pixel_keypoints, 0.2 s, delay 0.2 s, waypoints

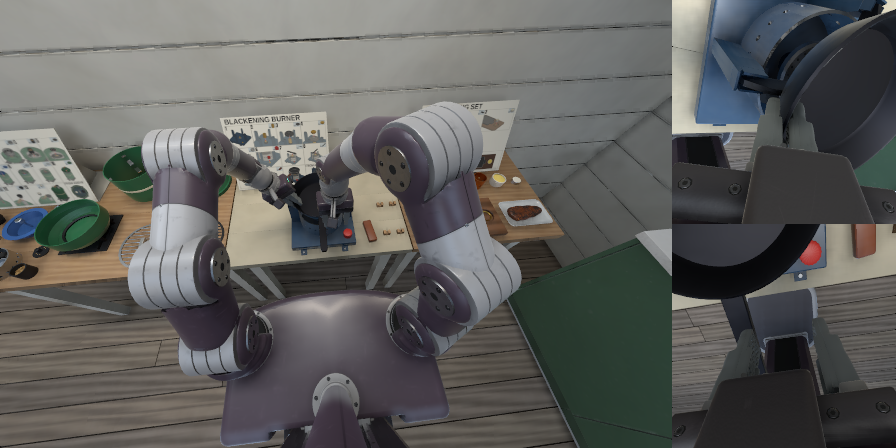R -1 -11 690, 2 51 86, 99 -12 5, 51. L -139 -77 790, 46 33 83, 84 -47 -28, 9. Base. Camera 805, 0 -52 -86

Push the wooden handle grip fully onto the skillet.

R526434563511474552533469555 L436443501462464501458468498 B500500500
